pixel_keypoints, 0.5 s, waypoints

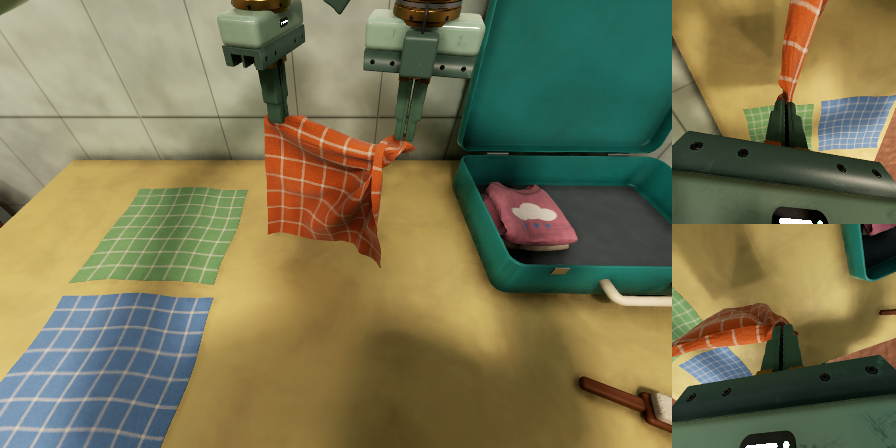R 89 -121 380, 0 69 72, 97 17 -17, 2. L -80 -155 412, 0 69 72, -34 68 -65, 2. Base. Head 0 46. Camera 1256, 0 -69 -72

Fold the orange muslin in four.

R581196465555366467569365480 L426174503438334506445327497
